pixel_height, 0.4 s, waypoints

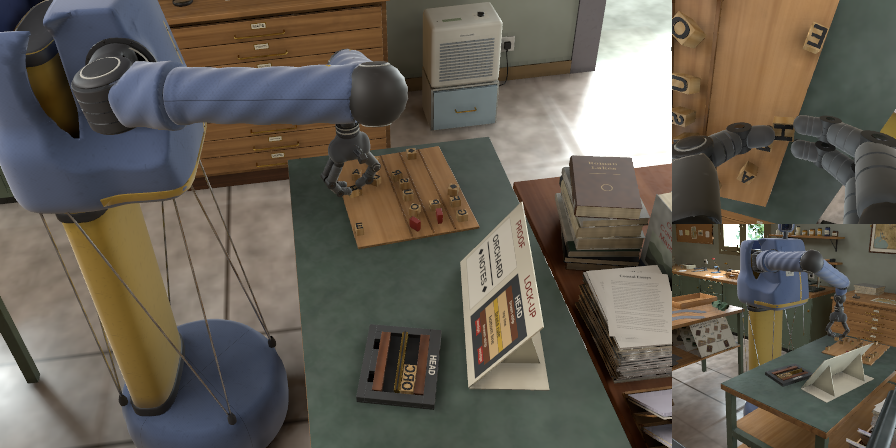R -46 1223 1601, 1 100 0, -92 1 -39, 19, tips 0 -22 159, 15 19 160, -15 19 160. Camera 1289, -5 64 77, 100 7 0

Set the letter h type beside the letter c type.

R365222077500519501485t500502498i500498499m500497499
